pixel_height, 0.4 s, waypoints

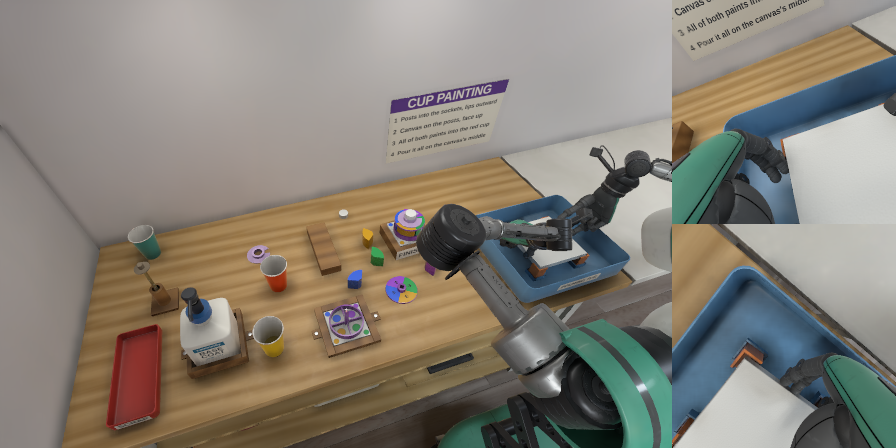R 632 755 706, -77 60 -23, 57 80 19, 85, tips 15 -3 125, 23 97 126, 6 96 126, -10 40 66, -22 39 60. L 498 794 658, 25 96 11, 44 -1 -90, 48, tips 11 -17 124, 21 -81 125, 6 -79 126, -10 -40 65, -21 -40 58. Base. Camera 848, -2 72 69, 100 3 0

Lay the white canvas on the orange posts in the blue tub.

R566222096499499503493t500500500i501498499m500488501r500500500l500500500 L515248050500501499511t504508500i502497500m500495500r500500501l500500501 B500500500
